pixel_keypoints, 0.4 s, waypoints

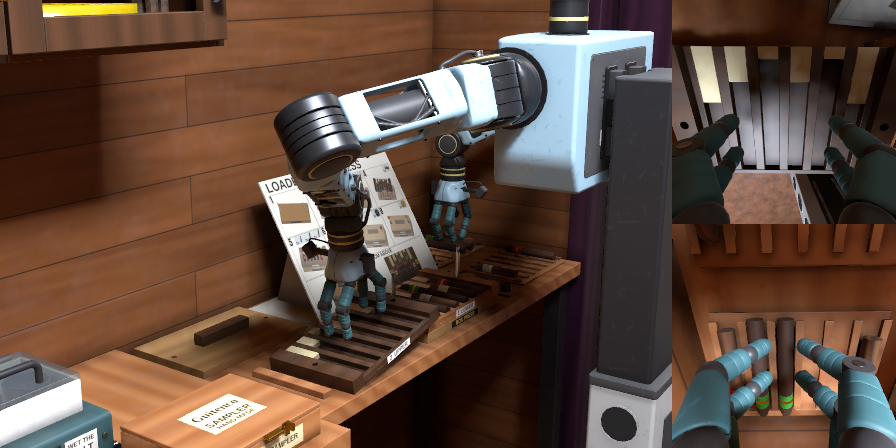R 272 24 2192, 1 97 25, -60 20 -77, 24, tips 19 -20 131, 19 20 131, -19 20 131, -19 -20 131. L 33 157 1569, 12 92 38, 58 -37 72, 86, tips 19 51 131, 19 -51 131, -19 -51 131, -19 51 131. Base. Camera 617, -1 -97 -25

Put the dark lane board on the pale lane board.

R614440500619511501607517499t500500500i500500500m500500500r500499500 L513570509538641510501686508i500499500m500500500r500500500 B500500500
